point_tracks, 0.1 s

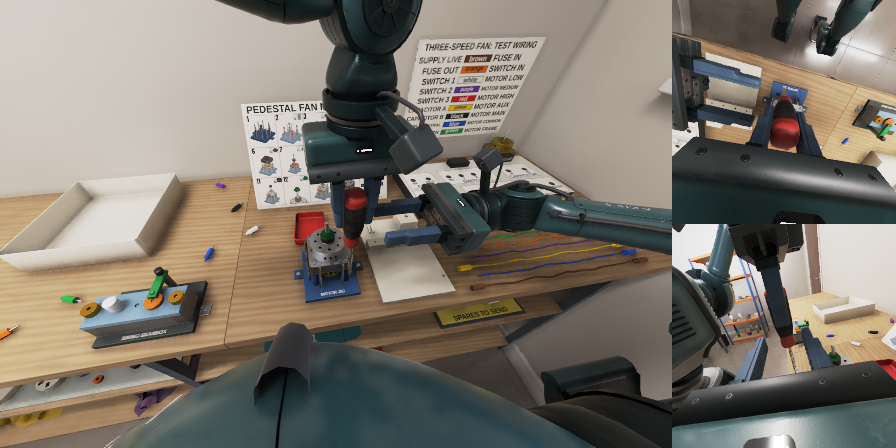R 75 -1 328, -99 11 -11, -16 -70 70, 48. L 24 -12 307, 1 71 70, -98 15 -14, 29. Base. Head -10 45. Camera 472, 0 -71 -71
0: (461.7, 213.2, 0.342)
1: (394.3, 239.7, 0.305)
2: (379.3, 207.0, 0.352)
10: (357.6, 125.2, 0.223)
11: (334.7, 216.9, 0.304)
12: (369.2, 211.9, 0.310)
base: (0.000, 0.000, 0.000)
head: (-0.166, 0.785)

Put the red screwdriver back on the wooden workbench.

0: (448.0, 214.1, 0.339)
1: (378.2, 241.1, 0.301)
2: (365.1, 207.9, 0.349)
10: (357.5, 124.9, 0.222)
11: (344.9, 215.2, 0.305)
12: (359.2, 213.2, 0.308)
head: (-0.165, 0.785)
